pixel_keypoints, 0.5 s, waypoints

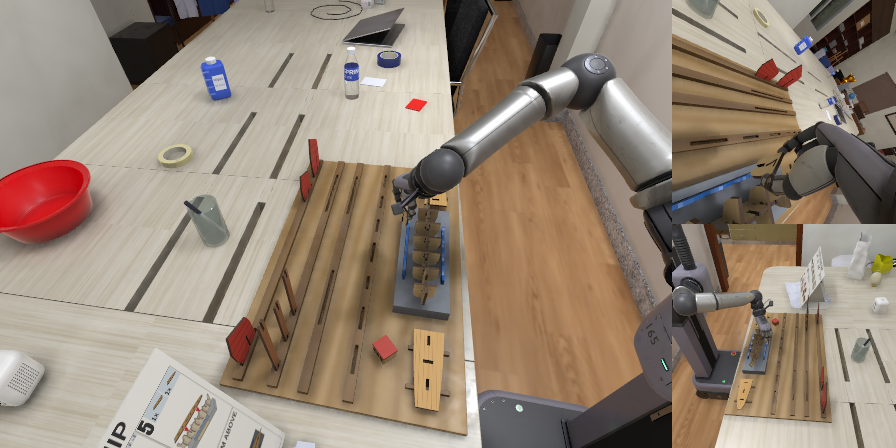R 150 -33 785, 13 66 74, -38 -66 65, 18, tips 13 18 105, 13 60 105, 5 37 53, -8 36 47. Base. Camera 711, -5 -69 -73

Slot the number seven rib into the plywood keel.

R589388536588452547580448527t500509498i501491498m500500500r500500500
